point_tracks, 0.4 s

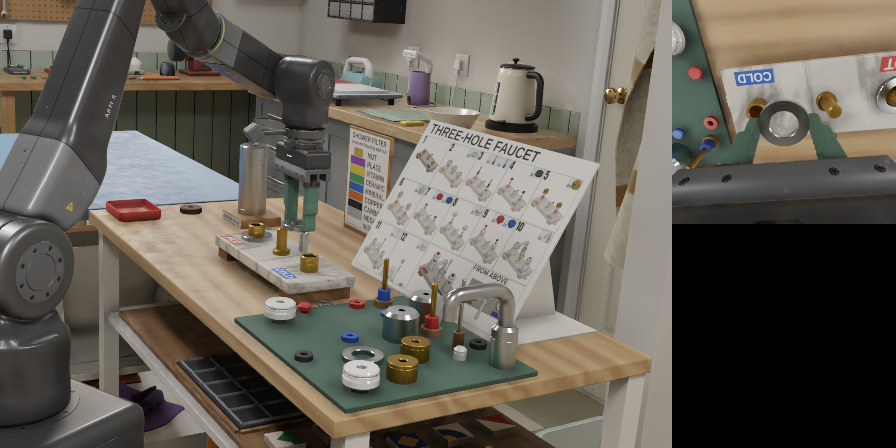R -60 -8 1543, -6 97 24, -48 -24 84, 54. Base. Camera 495, 6 -97 -25
0: (302.5, 146.0, 1.514)
1: (309.0, 223.8, 1.512)
2: (288.7, 213.2, 1.574)
base: (0.000, 0.000, 0.000)

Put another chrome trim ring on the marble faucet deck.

0: (285.6, 145.5, 1.567)
1: (290.9, 220.0, 1.570)
2: (274.2, 211.0, 1.624)
